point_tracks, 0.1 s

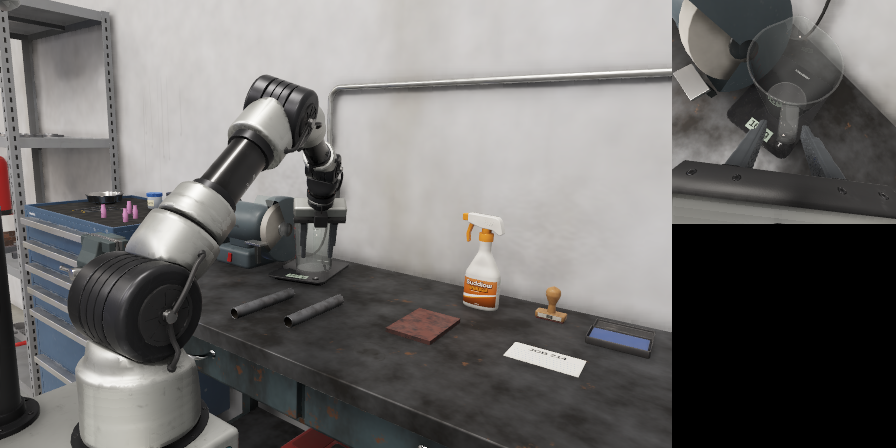R -52 75 1264, -8 77 64, 99 0 13, 60. Camera 397, 3 -98 -19
0: (318.4, 216.1, 1.187)
1: (300.7, 250.9, 1.259)
2: (330.4, 250.8, 1.269)

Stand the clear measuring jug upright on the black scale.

0: (318.9, 213.8, 1.181)
1: (301.2, 248.8, 1.252)
2: (331.0, 248.7, 1.262)
